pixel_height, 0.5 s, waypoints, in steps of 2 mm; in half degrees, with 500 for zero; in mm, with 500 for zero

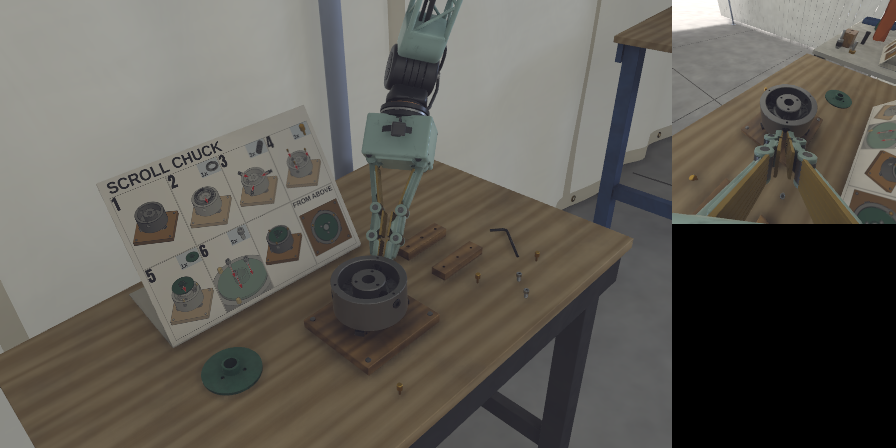R 31 647 870, -22 71 -67, -95 0 31, 7. Camera 1597, -5 56 83, 100 8 0

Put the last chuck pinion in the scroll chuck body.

R399188479485501505527
